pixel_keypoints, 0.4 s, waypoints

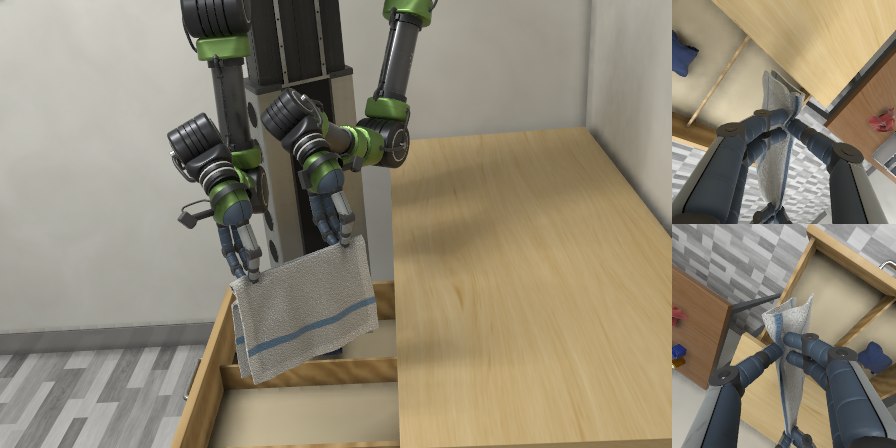R -139 79 1197, 25 95 19, -48 -4 87, 1, tips 0 -9 145, 12 8 146, -12 9 145. L 7 25 1276, 26 95 19, 48 4 -88, 0, tips 0 12 145, 12 -4 146, -12 -3 146. Base. Camera 1597, -10 -90 -43

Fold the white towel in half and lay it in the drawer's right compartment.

R392468499415574501411572497t500516492i500488495m500489495 L485422499506521499500520499t500485493i500511495m500511495
